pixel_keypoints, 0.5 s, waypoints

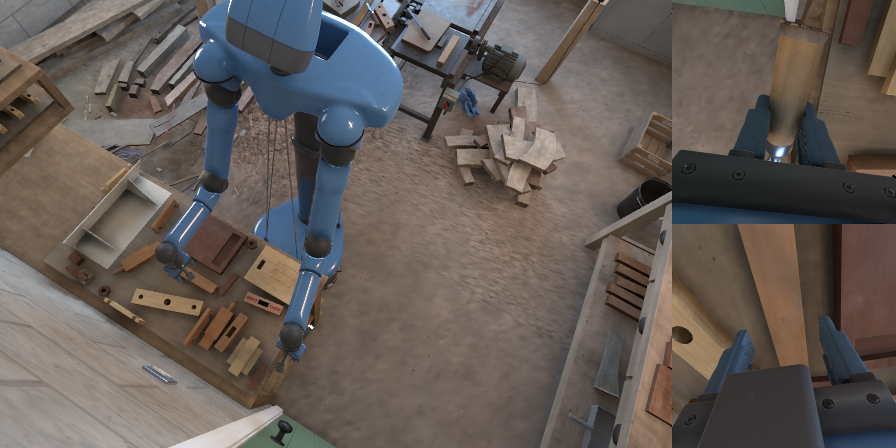R -611 191 1571, -7 39 92, 49 -79 37, 68. L -165 481 1439, -10 55 83, -84 -50 23, 30. Base. Camera 2443, 5 -39 -92

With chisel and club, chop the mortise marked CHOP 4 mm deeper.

R344563532346588530359561530 L456678500453689497457694502
